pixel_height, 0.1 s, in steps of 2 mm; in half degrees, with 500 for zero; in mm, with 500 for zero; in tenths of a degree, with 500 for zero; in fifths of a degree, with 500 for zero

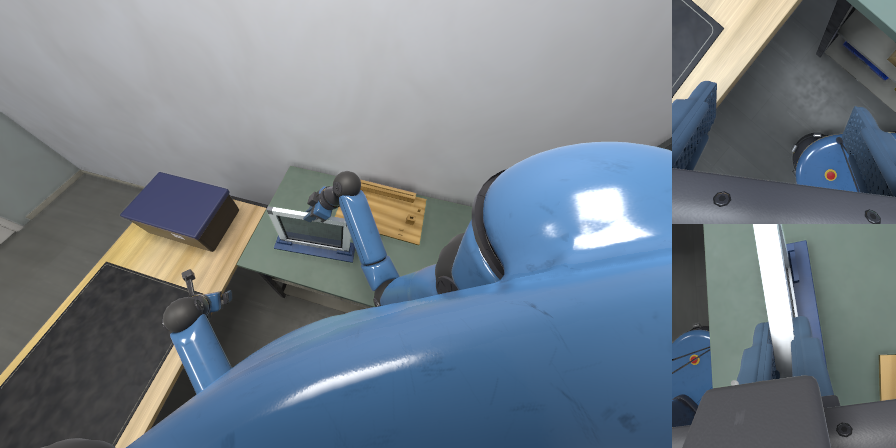R -91 661 415, -54 84 10, 18 0 98, 15. L -401 757 158, -23 91 35, 96 16 24, 94. Base. Head -26 60. Camera 1720, 0 87 50, 100 0 0

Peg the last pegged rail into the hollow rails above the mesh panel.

R308215529499500499525 L211298482 B500500500
